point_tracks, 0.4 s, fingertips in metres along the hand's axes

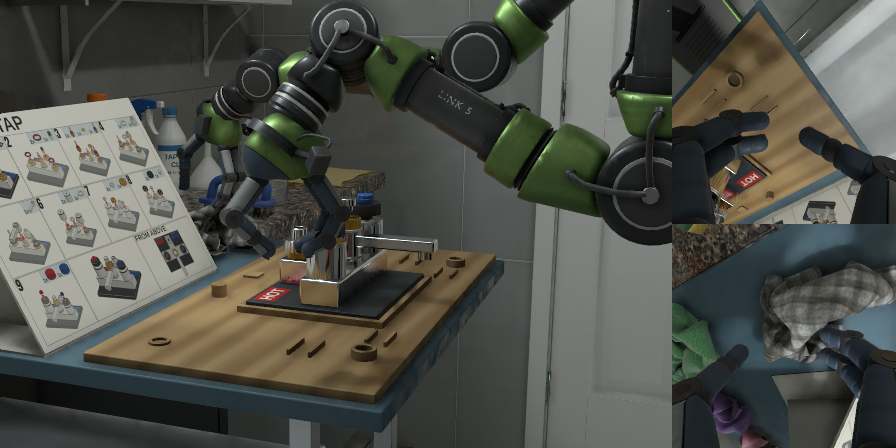R -223 -56 1596, -25 93 28, 78 37 -50, 70, tips 0 -44 146, 12 43 147, -12 43 147. L -53 35 1018, 0 98 21, -91 9 -40, 26, tips 0 22 129, 12 -21 131, -12 -21 130. Base. Camera 379, 0 -98 -21
0: (218.0, 121.8, 1.562)
1: (184.0, 180.7, 1.618)
2: (222.0, 199.2, 1.573)
3 thumb: (0.000, -0.044, 0.146)
4 index: (0.012, 0.043, 0.147)
5 middle: (-0.012, 0.043, 0.147)
10: (284.5, 144.5, 0.993)
11: (265.8, 257.7, 1.008)
12: (305.4, 253.4, 1.027)
13 thumb: (0.000, 0.022, 0.129)
14 index: (0.012, -0.021, 0.131)
15 middle: (-0.012, -0.021, 0.130)
base: (0.000, 0.000, 0.000)

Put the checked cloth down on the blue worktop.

0: (217.4, 91.7, 1.551)
1: (182.9, 151.8, 1.608)
2: (221.8, 169.9, 1.563)
3 thumb: (0.000, -0.045, 0.146)
4 index: (0.012, 0.043, 0.146)
10: (284.4, 144.5, 0.993)
11: (265.6, 257.7, 1.008)
12: (305.5, 253.4, 1.027)
15 middle: (-0.012, -0.021, 0.131)
